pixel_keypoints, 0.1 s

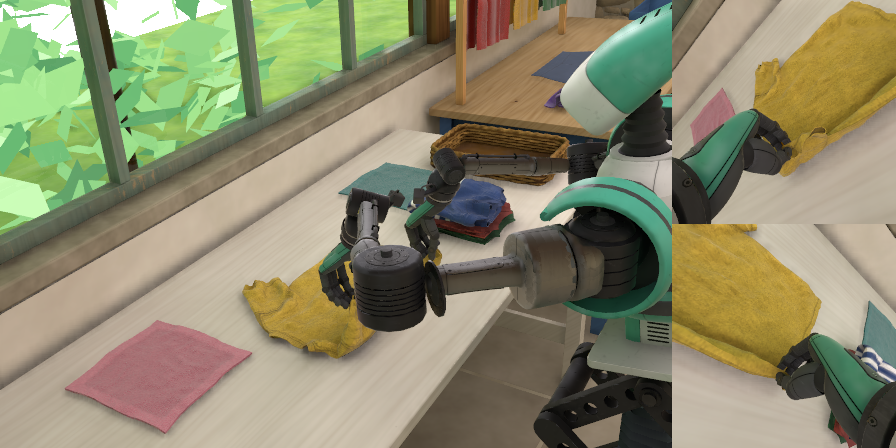R 210 69 1682, 31 92 26, -72 4 70, 0, tips 16 44 122, 19 60 126, 3 57 125, -12 52 122, -28 54 109. L 40 141 1453, 26 92 28, 73 0 -68, 0, tips 16 -46 121, 21 -60 126, 4 -57 125, -13 -54 122, -27 -55 109. Base. Camera 880, -7 -89 -45

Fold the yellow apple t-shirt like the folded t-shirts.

R571469507592542504585544504t503520490i500483493m501493496r500501500l500501500 L490519514512603512505603512t502480490i500517493m501506497r500501500l500501500 B500500500
